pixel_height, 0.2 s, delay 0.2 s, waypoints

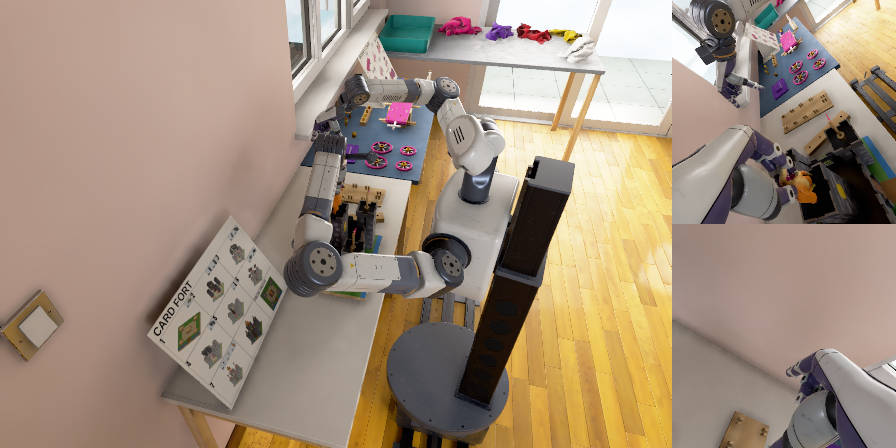R -47 788 1357, 0 100 0, -93 0 37, 70, tips 15 -12 123, 16 101 125, 7 44 75, -9 40 66, -21 39 59. L -9 749 1024, -5 100 2, -9 1 -100, 2, tips 15 -37 124, 24 -56 126, 6 -51 125, -10 -43 57, -22 -42 52. Base. Camera 1060, -1 65 76, 100 2 0

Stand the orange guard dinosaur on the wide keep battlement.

R326140272500500500501t500500500i500503499r500500499l500500500 L337188310500500500508t500505500i500496500m500495500r500499500l500501501 B500500500
